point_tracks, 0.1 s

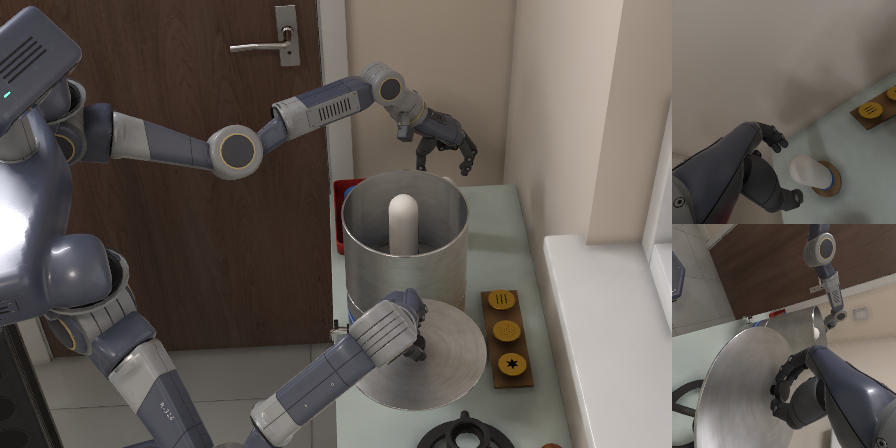R 117 180 1636, 52 49 70, -34 -64 69, 23, tips 15 27 124, 24 64 125, 6 66 124, -10 43 56, -22 41 51. L 207 -106 2100, 5 72 70, -99 10 -4, 63, tips 15 -8 125, 24 -86 125, 6 -86 125, -10 -40 66, -21 -40 59. Base. Camera 1569, -5 -72 -69
0: (373.8, 308.0, 1.552)
1: (418.7, 353.3, 1.621)
2: (407.5, 332.6, 1.651)
3: (0.015, 0.027, 0.124)
4: (0.024, 0.064, 0.125)
5: (0.006, 0.066, 0.124)
6: (-0.010, 0.043, 0.056)
7: (-0.022, 0.041, 0.051)
10: (443.9, 119.2, 2.016)
11: (421.1, 170.2, 2.098)
12: (464.0, 165.9, 2.101)
13: (0.015, -0.008, 0.125)
14: (0.024, -0.086, 0.125)
15: (0.006, -0.086, 0.125)
16: (-0.010, -0.040, 0.066)
17: (-0.021, -0.040, 0.059)
base: (0.000, 0.000, 0.000)

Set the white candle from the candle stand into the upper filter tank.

0: (373.6, 307.7, 1.551)
1: (416.7, 349.5, 1.626)
2: (409.2, 335.7, 1.646)
3: (0.014, 0.042, 0.119)
4: (0.023, 0.062, 0.124)
5: (0.006, 0.055, 0.120)
6: (-0.010, 0.042, 0.056)
7: (-0.021, 0.041, 0.051)
10: (446.2, 127.2, 2.024)
11: (423.4, 178.0, 2.105)
12: (466.3, 173.7, 2.108)
